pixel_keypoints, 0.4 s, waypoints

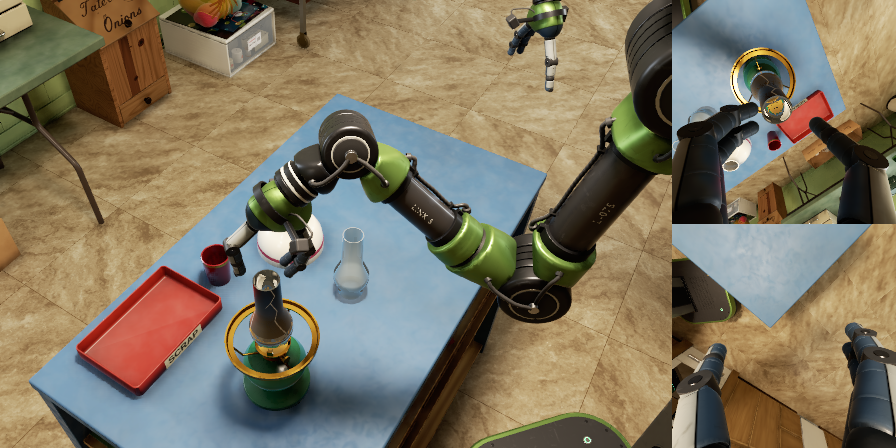R 431 -347 1392, -1 68 73, -29 -70 65, 126, tips 0 -75 146, 12 74 147, -12 74 147. L -105 61 935, -25 72 65, -91 5 -40, 55, tips 0 37 145, 12 -36 146, -12 -35 146. Base. Camera 1062, 1 -68 -73

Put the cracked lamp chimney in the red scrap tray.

R708188500 L447510545412595545450590537t500490500i500510500m500510500
